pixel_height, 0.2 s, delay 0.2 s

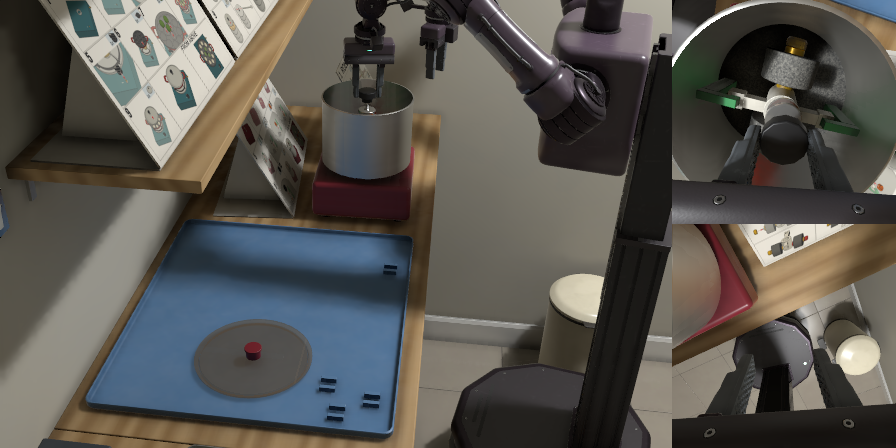R 244 724 1889, 0 100 0, 48 0 88, 52. L 75 725 1754, -1 100 0, -100 -1 -6, 40. Base. Camera 1008, 0 52 85, 100 -1 0

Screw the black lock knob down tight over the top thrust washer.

R434069284 L366094275500500500496 B500500500
